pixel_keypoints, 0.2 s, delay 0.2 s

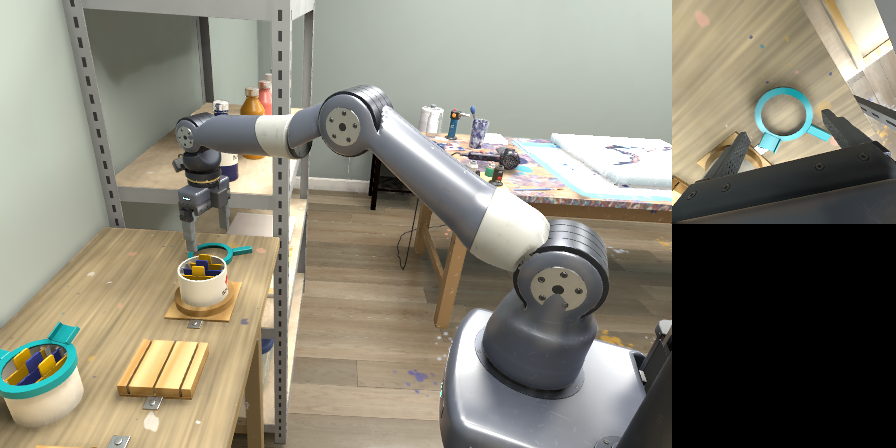R -276 22 928, -6 88 47, 38 -41 83, 102. Camera 536, 6 -88 -47

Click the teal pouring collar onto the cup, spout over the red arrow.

R368441502353538499390498505
